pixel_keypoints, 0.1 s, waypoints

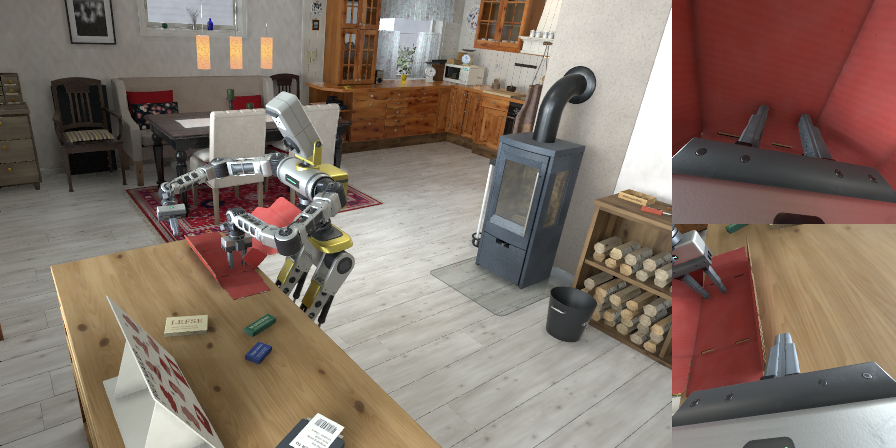R -669 33 2018, 33 85 -40, -88 13 -45, 0. L -397 159 1943, -6 92 40, 83 -18 53, 44. Base. Camera 1795, 6 -91 -40

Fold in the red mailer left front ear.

R334486524342512509337513509 L400521502407559501395563504 B500500500
